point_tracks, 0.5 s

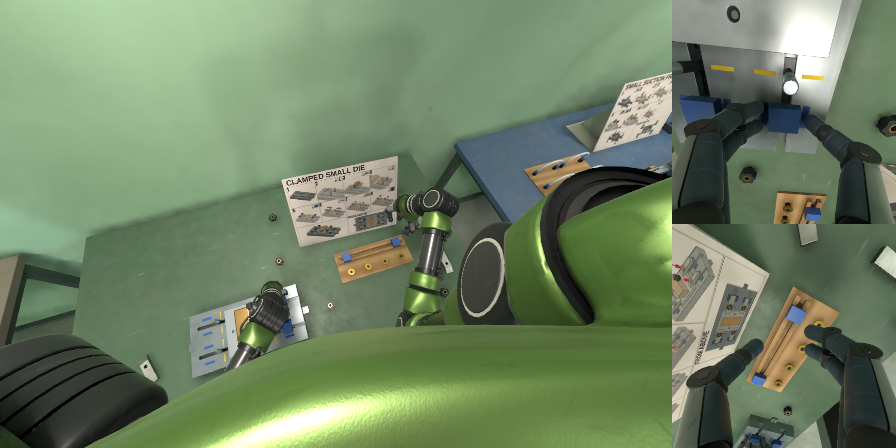R 225 1 871, 0 43 90, 77 58 -28, 45, tips 0 -32 146, 12 30 147, -12 30 147. L -190 273 847, 1 45 90, -30 -85 43, 44, tips 0 31 145, 12 -30 146, -12 -30 147. Base. Camera 939, 0 -43 -90
0: (406.3, 206.8, 0.763)
1: (390.0, 218.1, 0.880)
2: (405.1, 228.5, 0.862)
3: (0.000, -0.032, 0.146)
4: (0.012, 0.030, 0.147)
5: (-0.012, 0.030, 0.147)
10: (272.5, 294.6, 0.739)
11: (278.9, 291.8, 0.861)
12: (282.7, 310.0, 0.833)
13: (0.000, 0.031, 0.145)
14: (0.012, -0.030, 0.146)
15: (-0.012, -0.030, 0.147)
base: (0.000, 0.000, 0.000)

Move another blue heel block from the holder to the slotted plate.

0: (406.4, 206.7, 0.763)
1: (390.0, 218.0, 0.880)
2: (405.1, 228.5, 0.862)
4: (0.012, 0.031, 0.147)
10: (275.6, 287.2, 0.706)
11: (282.0, 284.8, 0.828)
12: (285.6, 305.0, 0.798)
13: (0.000, 0.033, 0.145)
14: (0.012, -0.031, 0.146)
15: (-0.012, -0.032, 0.147)
